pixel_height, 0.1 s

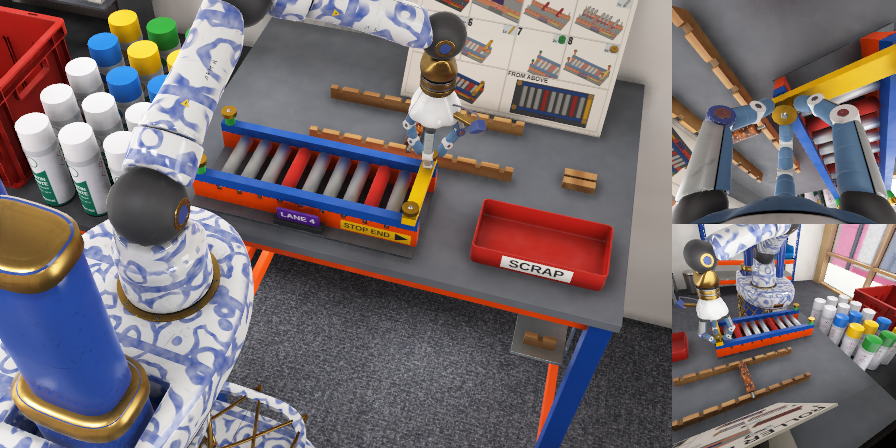R 164 978 1033, 0 100 -1, -96 0 -28, 27, tips 0 -21 146, 21 9 147, -16 13 146. Base. Camera 1077, -1 75 66, 100 1 0

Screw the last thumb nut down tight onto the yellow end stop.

R429151101501454501503t500498500i502501500m498501500 B500500500
